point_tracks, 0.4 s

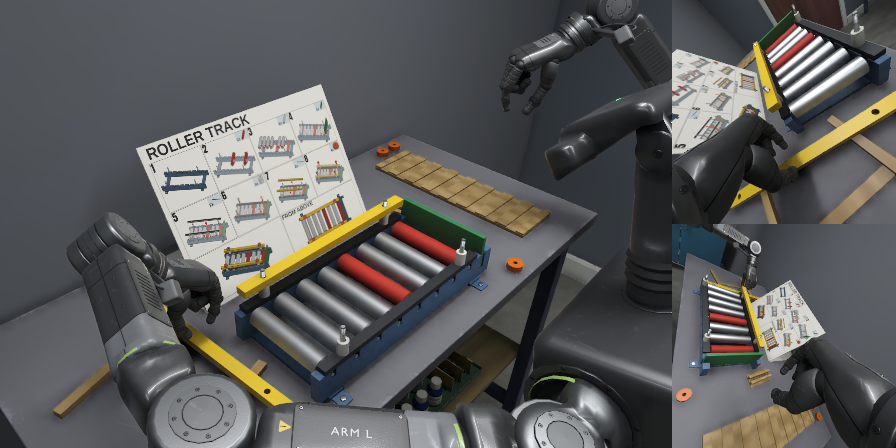R 335 -217 1058, -19 82 54, -98 -11 -19, 13, tips 15 27 125, 15 66 125, 7 43 74, -10 40 66, -21 39 59. L -212 155 886, -2 83 56, -65 41 -64, 17, tips 15 -24 124, 15 -69 126, 6 -43 74, -10 -40 66, -21 -39 59. Base. Camera 693, 2 -83 -56
0: (541.8, 40.9, 0.994)
1: (524.7, 106.6, 1.061)
2: (508.4, 104.0, 1.055)
3: (0.015, 0.027, 0.125)
4: (0.015, 0.066, 0.125)
5: (0.007, 0.043, 0.074)
6: (-0.010, 0.040, 0.066)
7: (-0.021, 0.039, 0.059)
10: (188.4, 261.8, 0.818)
11: (188.1, 329.4, 0.874)
12: (207.4, 316.8, 0.897)
13: (0.015, -0.024, 0.124)
14: (0.015, -0.069, 0.126)
15: (0.006, -0.043, 0.074)
16: (-0.010, -0.040, 0.066)
17: (-0.021, -0.039, 0.059)
base: (0.000, 0.000, 0.000)

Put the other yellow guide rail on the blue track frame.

0: (541.7, 40.9, 0.994)
1: (524.6, 106.6, 1.062)
2: (508.3, 104.0, 1.055)
5: (0.006, 0.044, 0.074)
10: (188.9, 266.7, 0.824)
11: (188.5, 333.7, 0.879)
12: (207.6, 321.0, 0.903)
